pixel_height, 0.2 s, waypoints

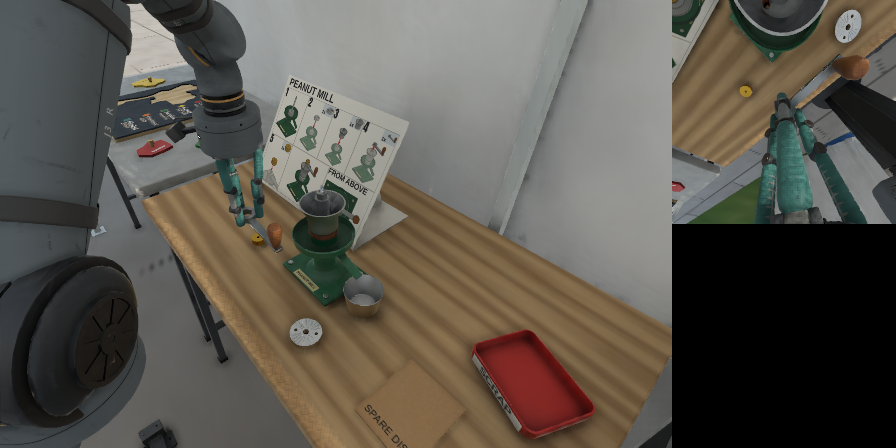R -171 413 549, 0 100 0, 63 0 -78, 29. Base. Camera 573, -1 63 78, 100 1 0

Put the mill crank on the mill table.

R241234102500500500488 B500500500
